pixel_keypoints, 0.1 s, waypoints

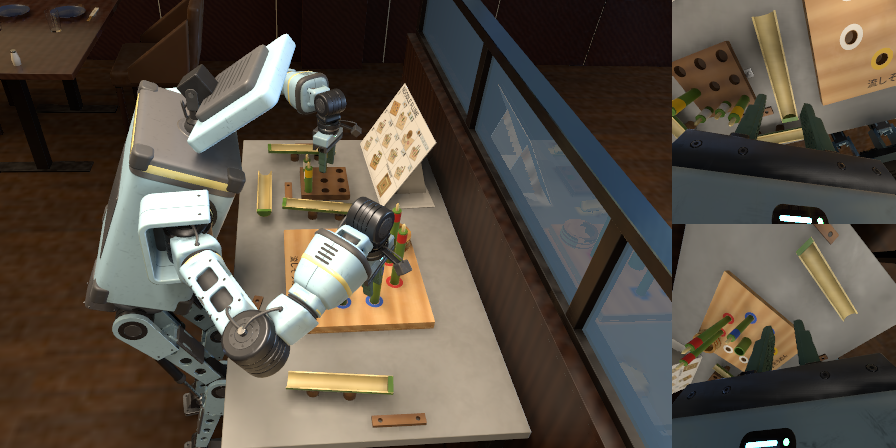R 79 131 1211, 7 67 74, -53 65 -54, 26. L -29 -186 1733, -6 77 63, -43 55 -72, 45. Base. Camera 1193, 5 -77 -64

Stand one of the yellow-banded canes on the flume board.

R534535500540578500530600500 L491344547 B500501500
